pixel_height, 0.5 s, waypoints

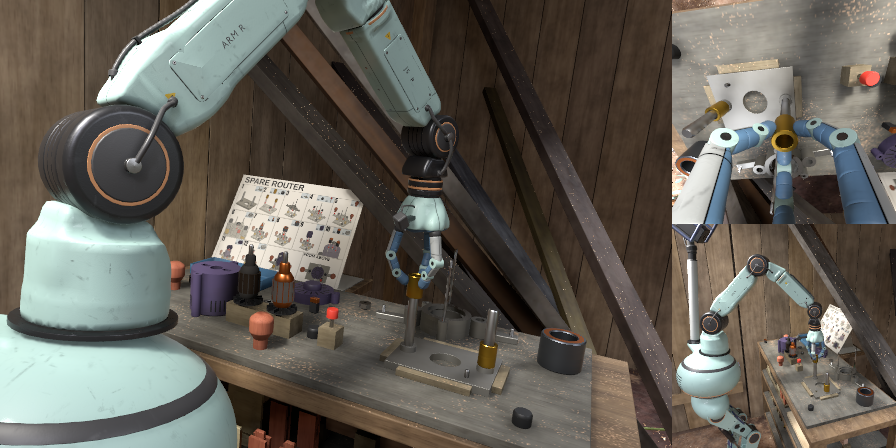R 167 252 905, 3 100 0, -47 1 88, 23, tips 0 -19 147, 17 10 146, -17 10 147. Base. Camera 422, 2 18 98, 100 -9 0

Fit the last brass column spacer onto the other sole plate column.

R413299127500500500485t500515493i484489490m518489490
